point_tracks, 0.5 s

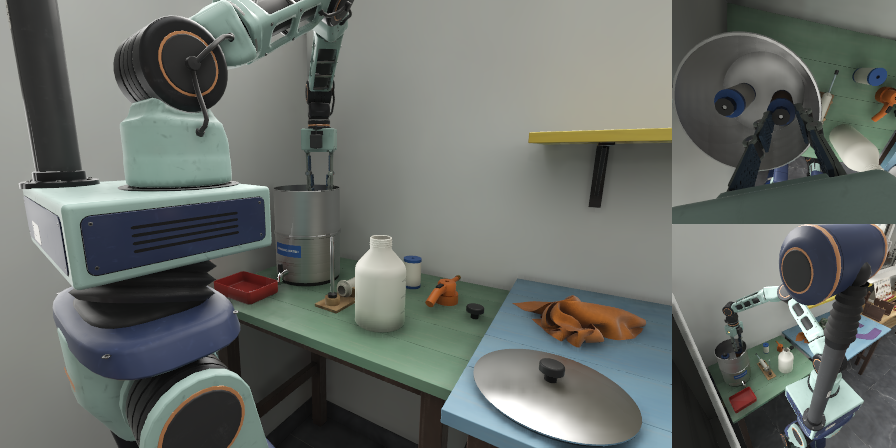R -47 -94 1056, 1 98 21, 99 3 -17, 38. Base. Camera 388, -1 -98 -20
0: (318.5, 149.9, 1.031)
1: (309.7, 191.1, 1.061)
2: (328.8, 191.3, 1.051)
base: (0.000, 0.000, 0.000)

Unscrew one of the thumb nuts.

0: (318.0, 150.2, 1.031)
1: (309.3, 191.4, 1.061)
2: (328.4, 191.6, 1.051)
